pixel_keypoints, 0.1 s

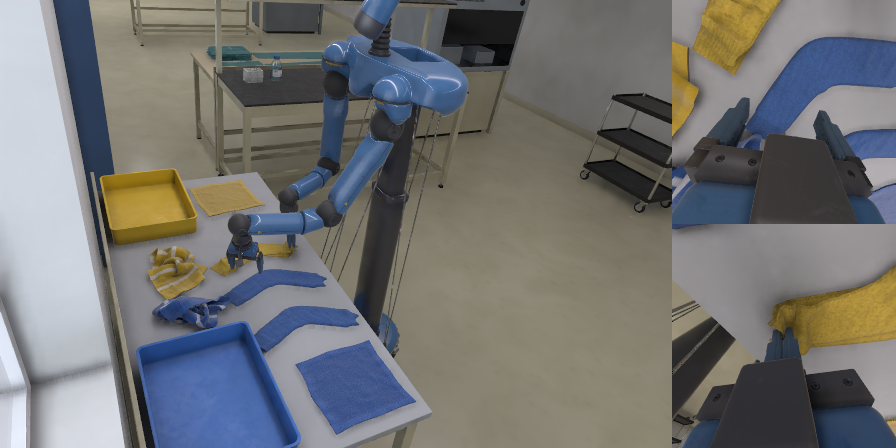R -183 84 2041, 2 84 54, -100 3 -2, 5. L -324 155 1786, -2 68 73, 98 14 -10, 94. Base. Camera 2045, 11 -84 -54

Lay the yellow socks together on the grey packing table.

R448491499455526498452527499 L407530500 B500500500
